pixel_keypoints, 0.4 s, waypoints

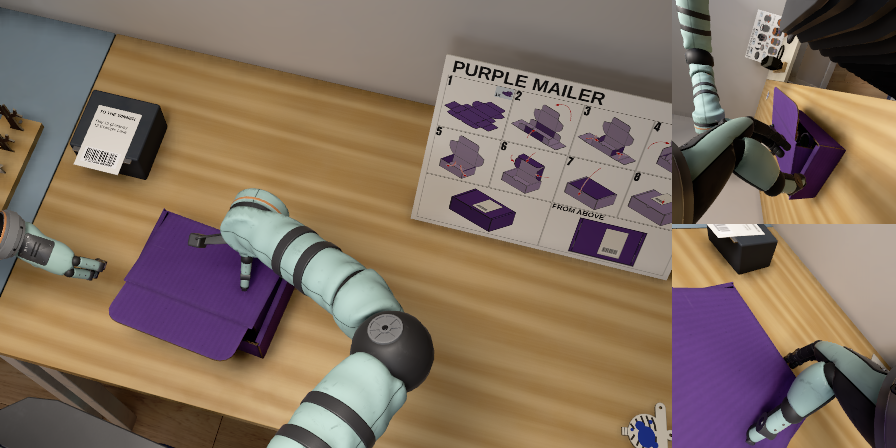R -128 54 1344, -12 71 70, 12 -69 72, 81, tips 13 -12 103, 18 88 105, 3 90 106. L -366 55 1270, 23 9 97, -91 -34 25, 34, tips 13 -16 104, 18 -63 105, 4 -62 105. Base. Camera 1346, -1 -39 -92

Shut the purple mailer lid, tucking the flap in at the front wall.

R415486496408598509422517501t499504502i500501500m500500500 L233547488251568487285587489t500500500i500501500m500500500 B500500500
